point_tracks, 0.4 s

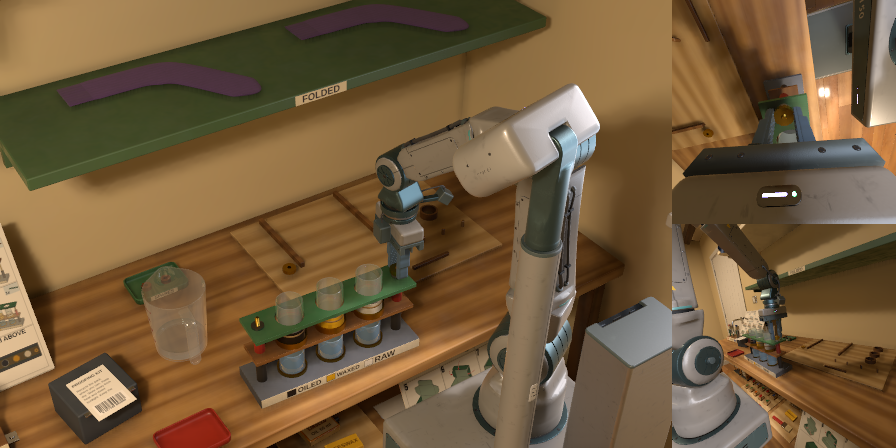R 116 80 1806, 2 80 60, 38 55 -74, 26. Base. Camera 1328, -1 -80 -60
0: (398.4, 214.1, 1.734)
1: (391.6, 258.3, 1.824)
2: (402.2, 272.8, 1.789)
base: (0.000, 0.000, 0.000)

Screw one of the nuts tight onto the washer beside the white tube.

0: (397.9, 214.1, 1.734)
1: (398.1, 256.2, 1.828)
2: (394.3, 275.1, 1.784)
